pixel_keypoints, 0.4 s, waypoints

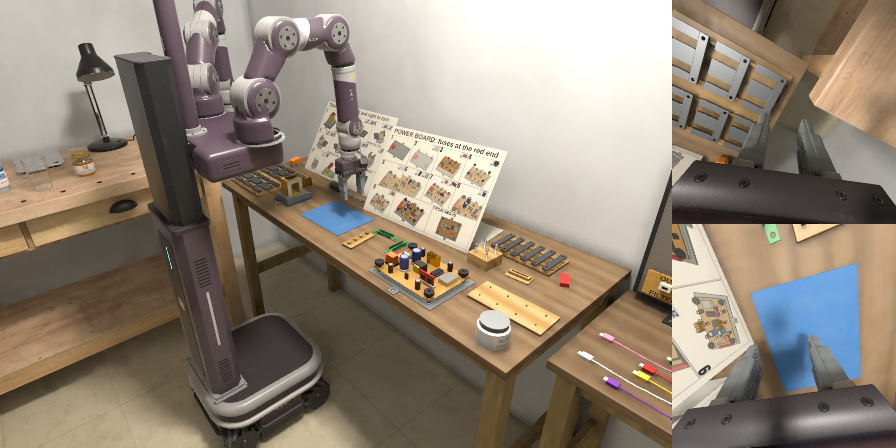R 53 -102 1447, 6 88 46, -82 31 -48, 56. L -413 -335 1787, 5 89 46, -81 -23 53, 34. Base. Camera 678, -5 -88 -47

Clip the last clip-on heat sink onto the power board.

R491383581501428578484436580 L393331500393374500403377500 B500500500
